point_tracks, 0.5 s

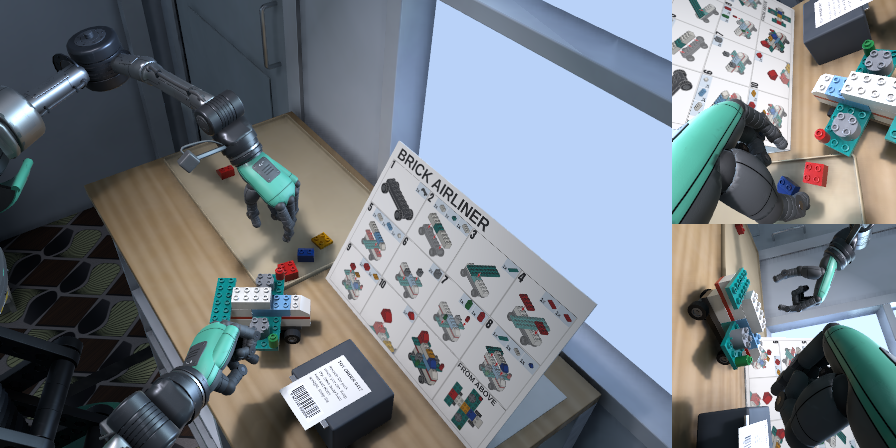R -120 194 891, 62 28 74, -13 -89 44, 0, tips 21 44 80, 17 48 124, 6 44 75, -10 40 66, -22 39 60. L -112 9 1090, -2 72 70, -84 -39 38, 33, tips 15 -12 124, 15 -77 125, 6 -43 74, -10 -40 66, -21 -39 59. Base. Camera 1717, 0 -72 -69
0: (184.8, 347.3, 0.802)
1: (251.8, 365.0, 0.886)
2: (250.8, 351.3, 0.895)
3: (0.021, 0.044, 0.080)
4: (0.017, 0.048, 0.124)
5: (0.006, 0.044, 0.075)
6: (-0.010, 0.040, 0.066)
7: (-0.022, 0.039, 0.060)
10: (267.4, 175.3, 1.007)
11: (259.5, 222.2, 1.100)
12: (283.7, 233.9, 1.080)
13: (0.015, -0.012, 0.124)
14: (0.015, -0.077, 0.125)
15: (0.006, -0.043, 0.074)
16: (-0.010, -0.040, 0.066)
17: (-0.021, -0.039, 0.059)
base: (0.000, 0.000, 0.000)

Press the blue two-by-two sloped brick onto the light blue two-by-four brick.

0: (185.1, 347.3, 0.802)
1: (252.0, 365.0, 0.886)
2: (251.0, 351.3, 0.895)
10: (300.3, 182.4, 1.083)
11: (289.5, 231.5, 1.166)
12: (315.0, 232.0, 1.166)
13: (0.015, -0.018, 0.124)
14: (0.015, -0.071, 0.125)
16: (-0.010, -0.040, 0.065)
